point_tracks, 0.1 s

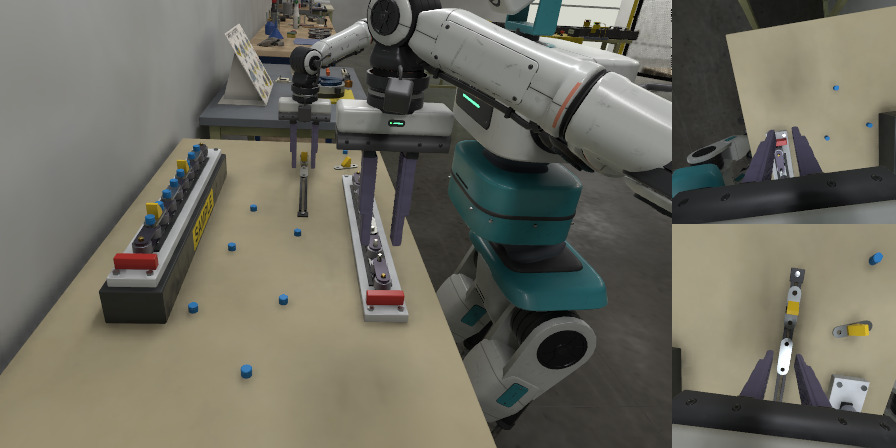R -86 -162 1258, -5 88 46, 100 2 7, 38. L 58 12 614, -5 89 46, -100 -3 -7, 29. Base. Camera 479, 5 -89 -46
0: (303.6, 117.0, 1.202)
1: (291.6, 161.4, 1.256)
2: (313.5, 162.2, 1.260)
10: (389.3, 143.0, 0.559)
11: (360.8, 232.2, 0.612)
12: (398.3, 233.1, 0.616)
base: (0.000, 0.000, 0.000)

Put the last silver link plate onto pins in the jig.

0: (303.9, 121.5, 1.207)
1: (291.9, 165.6, 1.260)
2: (313.8, 166.4, 1.264)
10: (389.4, 143.2, 0.559)
11: (360.9, 232.4, 0.612)
12: (398.4, 233.3, 0.615)
